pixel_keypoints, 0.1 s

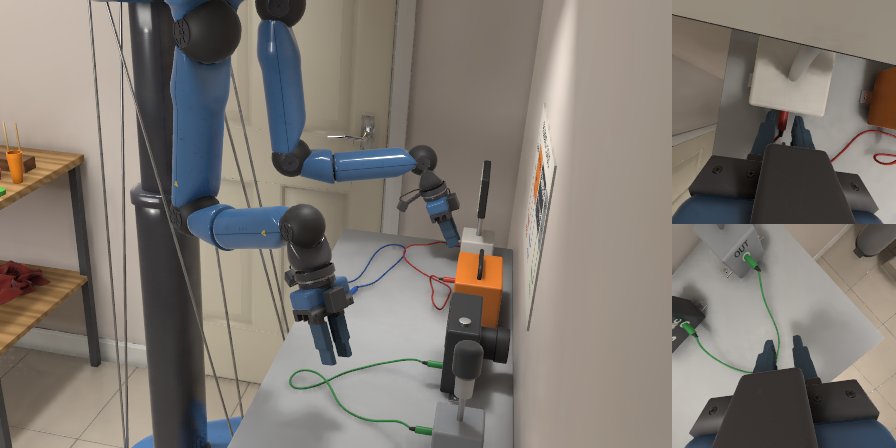R 0 219 1219, 24 96 12, -72 26 -65, 26. L 297 39 1831, 39 88 28, -21 38 -90, 26. Base. Camera 812, 4 -92 -40

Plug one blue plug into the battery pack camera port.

R481591500 L599459500
